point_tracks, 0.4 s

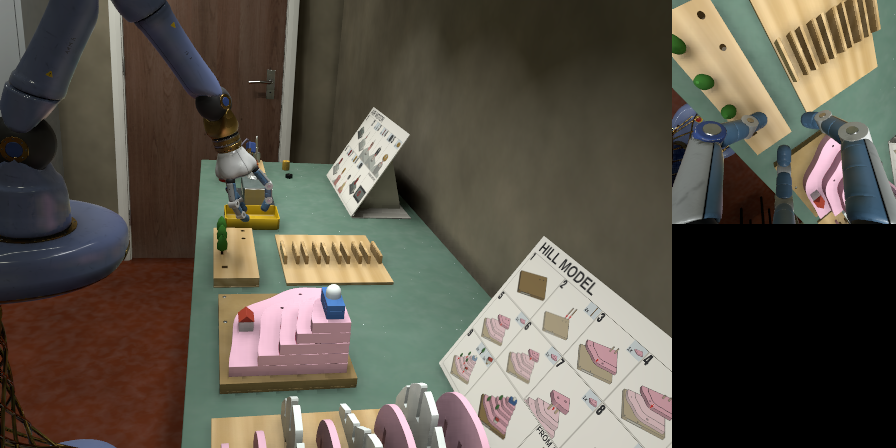R -194 -33 1307, 24 87 42, 66 17 -73, 44, tips 0 -30 146, 26 15 147, -26 15 146. Base. Camera 617, 9 -93 -36
0: (232.6, 159.8, 1.257)
1: (241.7, 206.4, 1.331)
2: (257.4, 210.7, 1.284)
3: (0.000, -0.030, 0.146)
4: (0.026, 0.015, 0.147)
5: (-0.026, 0.015, 0.146)
base: (0.000, 0.000, 0.000)

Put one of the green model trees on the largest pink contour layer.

0: (225.3, 151.2, 1.343)
1: (226.5, 196.1, 1.415)
2: (237.3, 203.1, 1.364)
3: (0.000, -0.031, 0.146)
4: (0.026, 0.015, 0.146)
